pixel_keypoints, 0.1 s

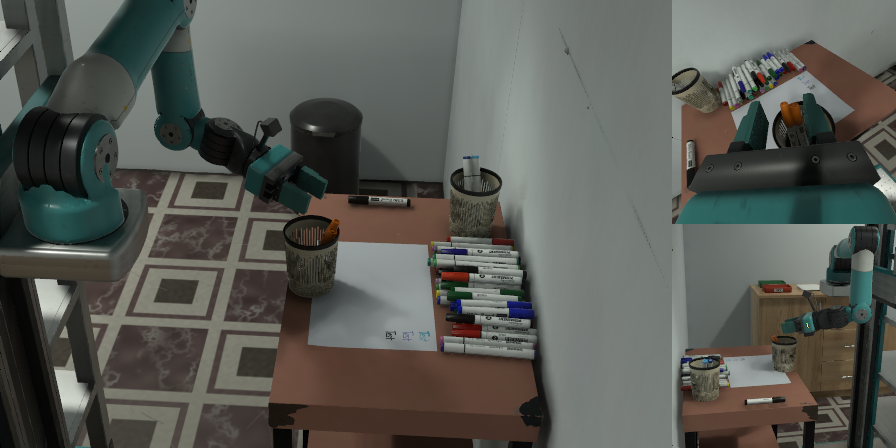R -43 -49 1455, 84 50 -23, -49 48 -73, 45. Camera 949, 2 -83 -56

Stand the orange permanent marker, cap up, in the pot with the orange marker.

R399375499471407507441445491
